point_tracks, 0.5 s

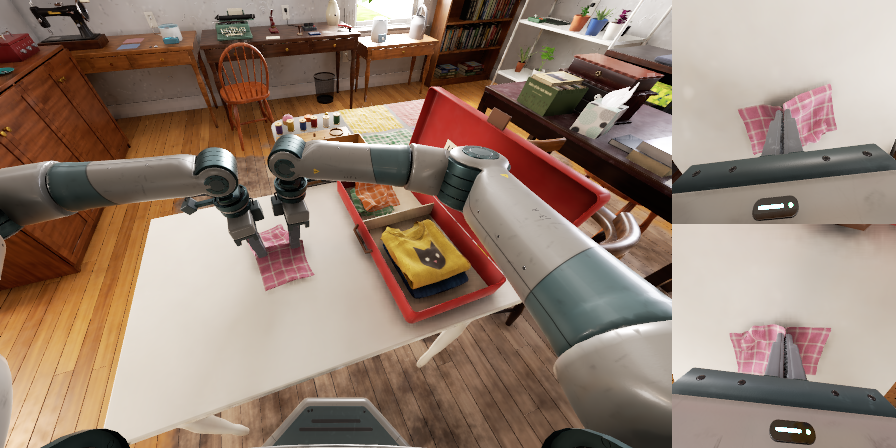R -112 48 679, -8 69 72, 35 70 -63, 3. L -196 71 660, 9 64 76, -35 -70 63, 3. Base. Head 0 48. Camera 582, 0 -67 -75
0: (291.4, 208.5, 0.593)
1: (292.4, 237.8, 0.687)
2: (294.5, 244.1, 0.672)
10: (243.5, 220.4, 0.568)
11: (259.5, 246.8, 0.667)
12: (260.9, 253.4, 0.653)
base: (0.000, 0.000, 0.000)
head: (-0.001, 0.838)

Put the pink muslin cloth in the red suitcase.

0: (287.8, 183.0, 0.540)
1: (290.7, 218.6, 0.634)
2: (292.6, 224.3, 0.622)
10: (234.1, 195.1, 0.516)
11: (254.3, 227.6, 0.614)
12: (255.6, 233.9, 0.601)
